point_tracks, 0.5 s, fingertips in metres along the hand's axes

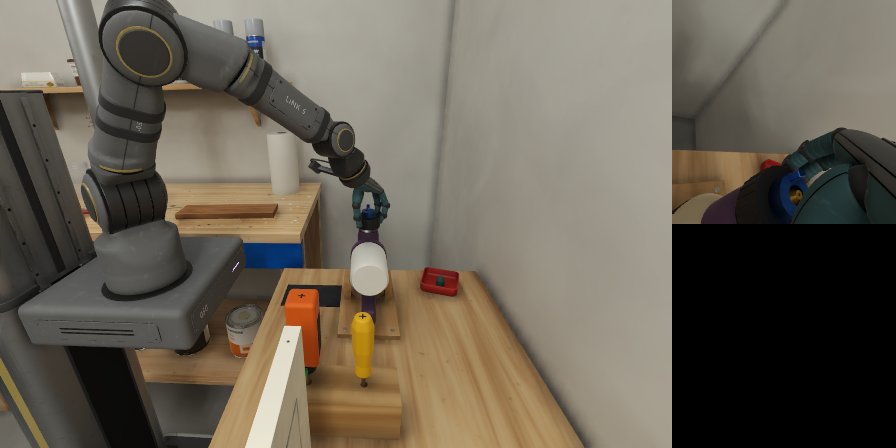R 73 -9 745, 1 93 37, 79 -24 57, 44, tips 11 11 104, 18 68 105, 3 67 105. Base. Camera 486, -2 -92 -38
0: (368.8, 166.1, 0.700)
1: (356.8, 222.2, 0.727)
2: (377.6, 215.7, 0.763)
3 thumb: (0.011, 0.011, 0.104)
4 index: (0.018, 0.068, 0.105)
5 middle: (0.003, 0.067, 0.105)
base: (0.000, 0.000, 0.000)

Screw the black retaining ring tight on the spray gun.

0: (368.9, 165.4, 0.698)
1: (357.1, 217.1, 0.751)
2: (378.3, 219.0, 0.739)
3 thumb: (0.016, 0.043, 0.095)
4 index: (0.017, 0.046, 0.100)
5 middle: (0.003, 0.056, 0.102)
